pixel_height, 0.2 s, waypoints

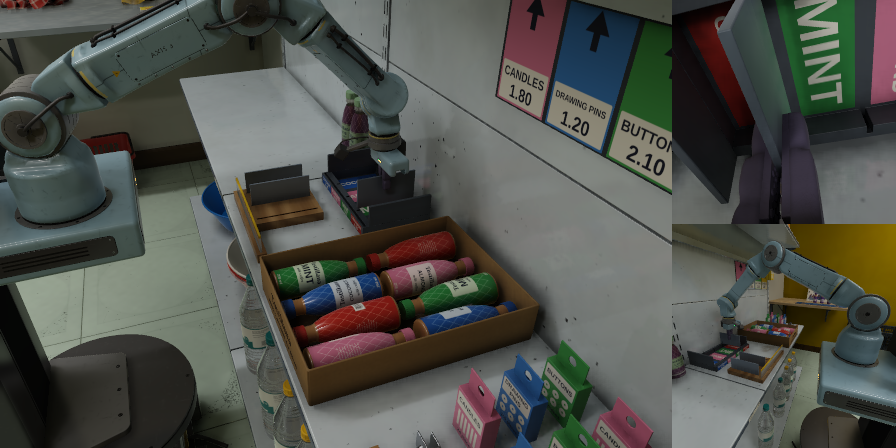R 101 558 1024, 6 100 2, -34 0 94, 3. Camera 641, 0 54 84, 100 1 0

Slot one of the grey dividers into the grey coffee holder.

R384184075500500500497
